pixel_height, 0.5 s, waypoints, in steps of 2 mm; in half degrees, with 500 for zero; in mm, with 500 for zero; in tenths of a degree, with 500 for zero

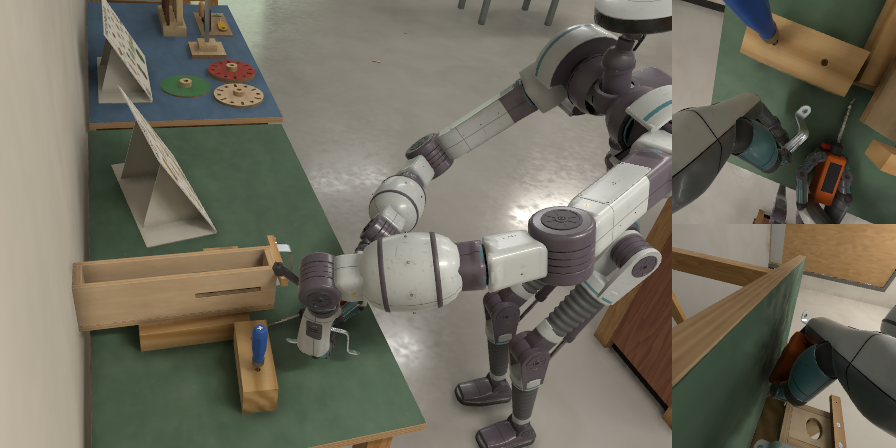R 92 1055 1067, -87 39 -31, 33 -2 -94, 36, tips 26 30 154, 30 87 155, 5 85 154. L 106 1003 955, 33 61 72, 14 -79 60, 2, tips 22 -47 153, 29 -69 155, 6 -69 154. Base. Camera 1888, 8 60 80, 99 -13 0

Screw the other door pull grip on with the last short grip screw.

R312308417500500500485t500528492i499482495m500493497 L325328442500500500498t503477491i500515494m500508496 B500500500
